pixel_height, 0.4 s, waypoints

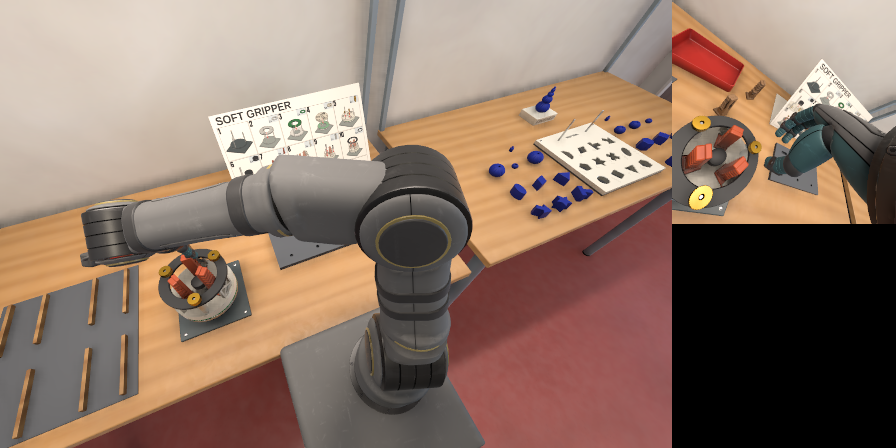R -264 447 284, -1 100 0, -9 0 100, 31, tips 13 18 104, 20 61 105, 6 61 106. Base. Camera 662, 0 80 59, 100 0 0

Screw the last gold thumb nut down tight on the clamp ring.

R224238222500500498499t500500500i499500500m500500500 B500500500
